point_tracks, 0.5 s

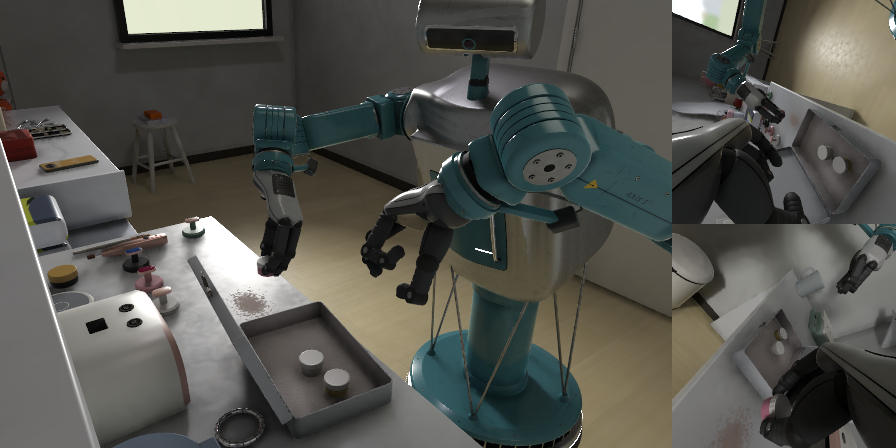R -102 59 792, -30 93 23, 41 34 -85, 25, tips 15 25 125, 22 65 125, 4 66 125. L 51 70 547, -41 90 16, 46 36 -81, 22, tips 17 -21 106, 17 -73 108, 6 -44 74. Camera 463, 0 -91 -41
0: (290.8, 188.5, 0.765)
1: (265.1, 255.5, 0.811)
2: (273.9, 267.3, 0.773)
3: (0.015, 0.025, 0.125)
4: (0.022, 0.065, 0.125)
5: (0.004, 0.066, 0.125)
10: (432.0, 186.7, 0.528)
11: (393.5, 297.6, 0.530)
12: (372.4, 279.4, 0.565)
13: (0.017, -0.021, 0.106)
14: (0.017, -0.073, 0.108)
15: (0.006, -0.044, 0.074)

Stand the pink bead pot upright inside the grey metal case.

0: (335.7, 212.3, 0.694)
1: (306.9, 287.7, 0.731)
2: (316.0, 296.9, 0.706)
3: (0.016, 0.037, 0.122)
4: (0.021, 0.059, 0.124)
5: (0.004, 0.062, 0.124)
10: (432.2, 186.6, 0.528)
11: (393.7, 297.5, 0.530)
12: (372.5, 279.2, 0.565)
13: (0.016, -0.021, 0.106)
14: (0.017, -0.074, 0.107)
